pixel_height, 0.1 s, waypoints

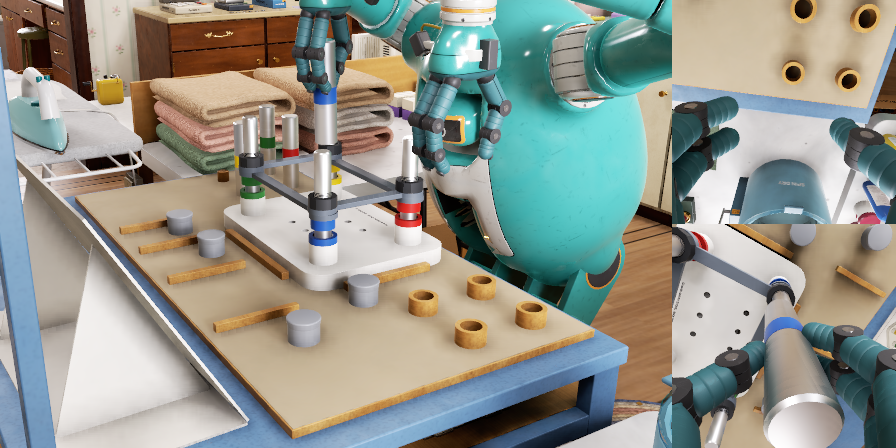R -14 215 1127, -2 100 -5, -49 -5 -87, 20, tips 0 -18 144, 12 19 146, -12 19 146. L 144 261 925, 1 100 1, 81 -1 58, 60, tips 0 39 145, 12 -38 147, -12 -38 147. Base. Camera 516, 0 35 94, 100 0 0

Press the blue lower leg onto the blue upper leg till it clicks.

R322108261500501501486t500535480i500469485m500469485 L460152255500500500501t500500500i500499500m500500500 B500500500
